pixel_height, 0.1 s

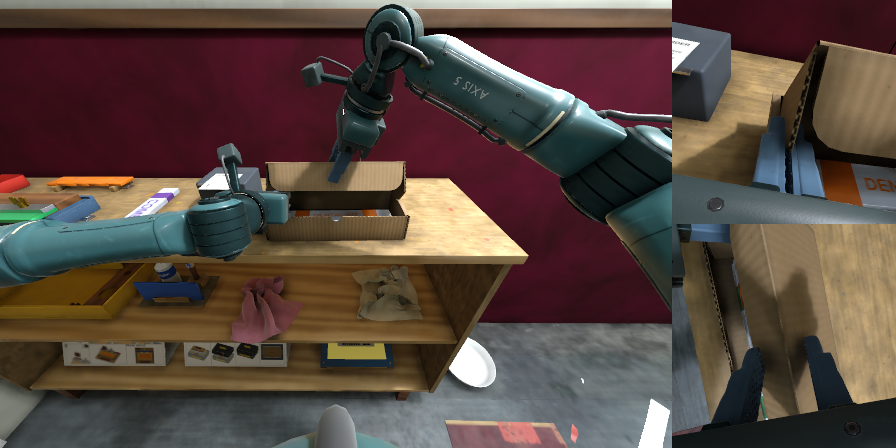R -3 155 414, -35 89 28, -3 -31 95, 34. L -135 218 421, 2 30 96, 100 4 -3, 2. Base. Head 0 34. Camera 297, 0 56 83, 100 0 0

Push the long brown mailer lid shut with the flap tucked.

R334170136501500499499 L271194082501502499498 B500500500
